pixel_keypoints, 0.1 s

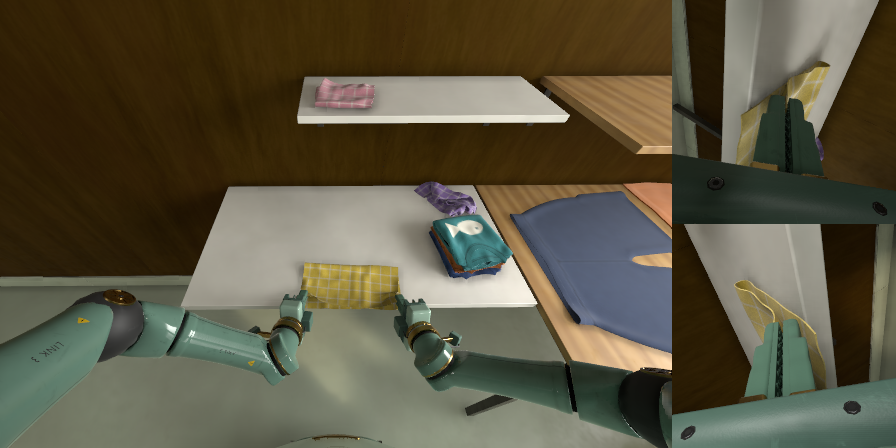R 170 204 714, -14 -33 93, 1 94 33, 2. L -89 195 723, 14 -34 93, 1 -94 -35, 2. Base. Head 0 48. Camera 1444, 0 -67 -74

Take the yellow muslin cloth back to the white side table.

R582659500563609502562616498 L453654497466603500467611496 B500500500
